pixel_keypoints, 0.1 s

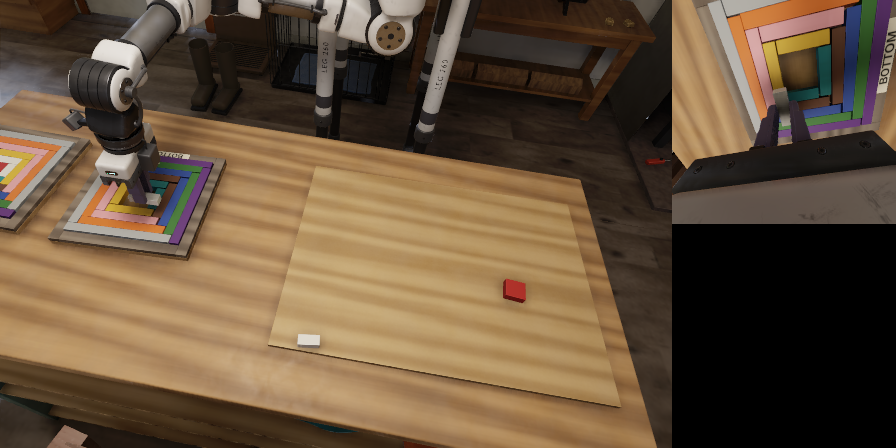R -355 -58 732, -13 60 79, 8 -79 61, 16. Base. Camera 641, 6 -61 -79

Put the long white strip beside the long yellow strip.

R277373526292454527299437520
